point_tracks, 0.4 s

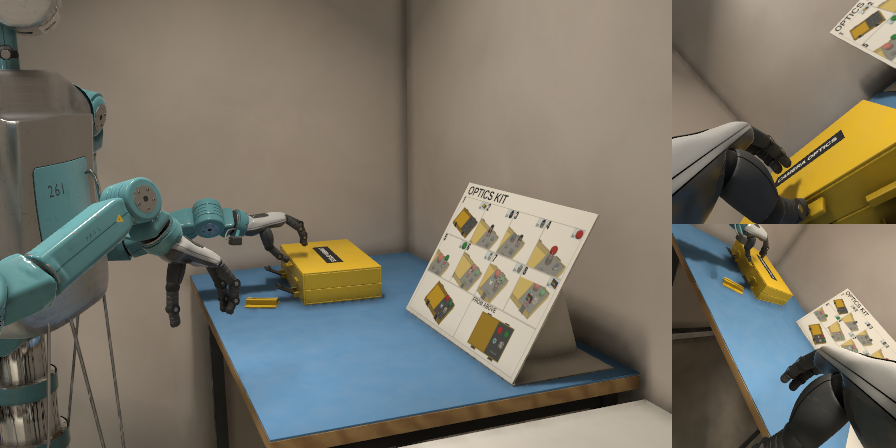R -219 142 1164, 7 98 17, 76 -16 63, 78, tips 15 0 124, 21 93 126, 4 93 125. L -102 61 1696, 54 73 43, -69 67 -28, 44, tips 15 -20 124, 21 -76 125, 4 -80 126. Base. Camera 480, -3 -98 -19
0: (192.7, 238.2, 1.144)
1: (173.0, 317.8, 1.133)
2: (225.9, 303.5, 1.195)
3: (0.015, 0.000, 0.124)
4: (0.021, 0.093, 0.126)
5: (0.004, 0.093, 0.125)
10: (262.7, 211.4, 1.644)
11: (282.6, 257.8, 1.687)
12: (301.5, 239.4, 1.704)
13: (0.015, -0.020, 0.124)
14: (0.021, -0.076, 0.125)
15: (0.004, -0.080, 0.126)
base: (0.000, 0.000, 0.000)

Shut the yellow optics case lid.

0: (192.5, 238.1, 1.144)
1: (172.8, 317.7, 1.133)
2: (225.8, 303.3, 1.195)
4: (0.021, 0.094, 0.126)
10: (262.2, 217.2, 1.645)
11: (281.4, 263.8, 1.688)
12: (301.1, 244.9, 1.706)
13: (0.015, -0.015, 0.124)
15: (0.004, -0.077, 0.125)
